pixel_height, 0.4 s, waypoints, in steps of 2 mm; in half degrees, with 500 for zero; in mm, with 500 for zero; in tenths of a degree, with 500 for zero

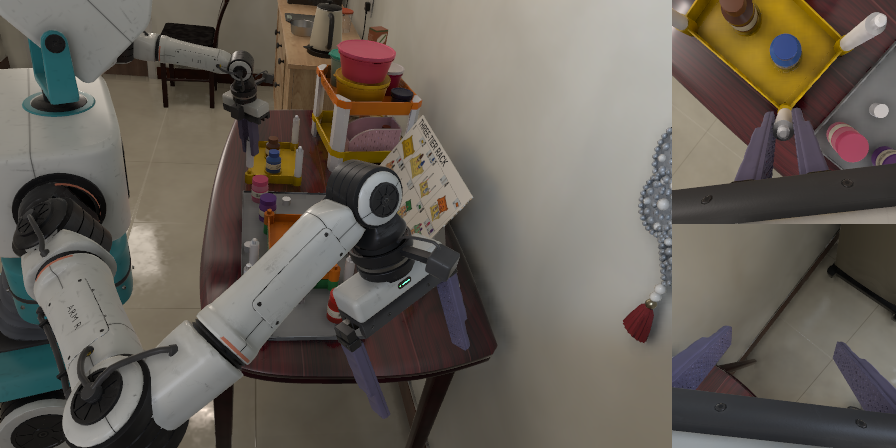R 168 516 429, 41 91 -10, -75 27 -60, 128. L -161 736 1366, 10 99 14, 82 0 -57, 21. Base. Camera 1626, 7 58 81, 99 -12 0

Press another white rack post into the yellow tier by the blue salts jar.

R420370555 L249150443500500500489 B500500500
